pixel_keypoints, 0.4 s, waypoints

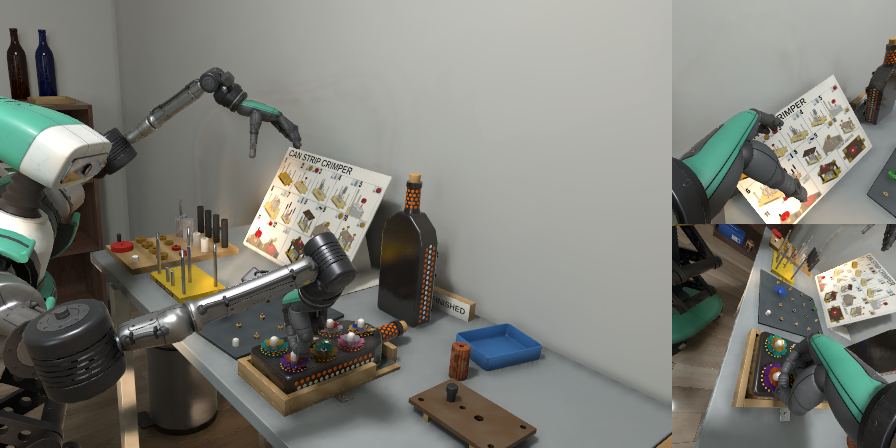R -63 206 941, -4 95 30, -31 -30 90, 0, tips 18 38 106, 19 52 108, 6 43 74, -10 40 66, -21 39 60. L -150 -187 1448, 24 97 6, -93 25 -28, 96, tips 15 12 123, 21 -106 124, 4 -106 125, -13 -107 122, -28 -104 102. Base. Camera 555, 4 -95 -30

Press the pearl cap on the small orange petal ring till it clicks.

R462594502t501508496i502492495m500500498r500501498l500500498 L427315500 B500500500
